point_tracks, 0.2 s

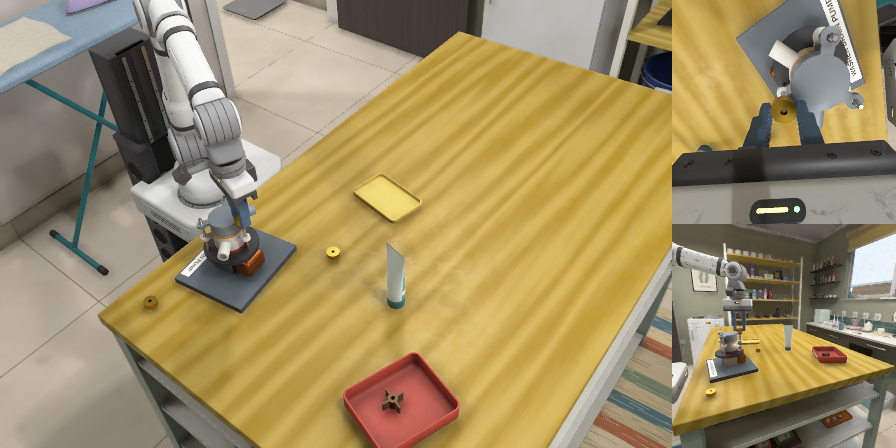R -187 -16 1257, 8 71 70, -54 -56 63, 27. Camera 1025, -7 -71 -70
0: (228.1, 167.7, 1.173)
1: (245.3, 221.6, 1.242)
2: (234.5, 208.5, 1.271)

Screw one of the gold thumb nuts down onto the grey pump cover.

0: (227.7, 167.8, 1.173)
1: (239.4, 218.6, 1.250)
2: (240.4, 211.6, 1.264)
